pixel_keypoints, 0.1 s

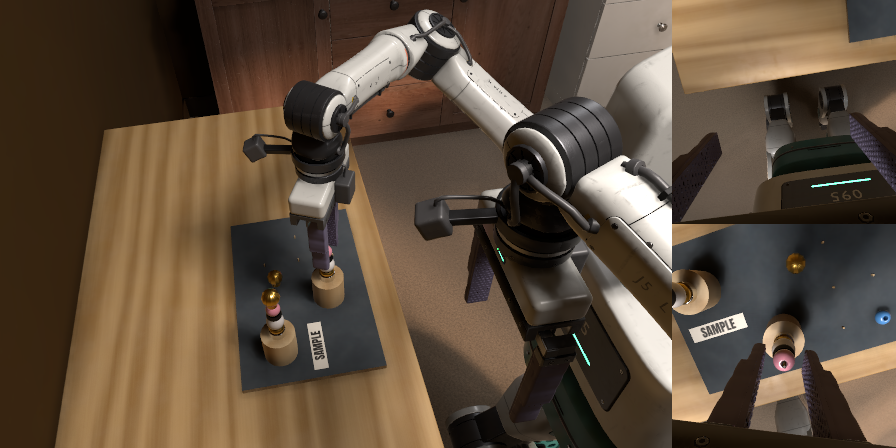R -16 39 894, 4 68 73, 27 -71 65, 37. L 166 125 597, 4 68 73, -16 -72 68, 128. Base. Camera 807, -4 -68 -73

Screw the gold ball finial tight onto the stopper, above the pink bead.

R481445493480551494491509494 L683573500
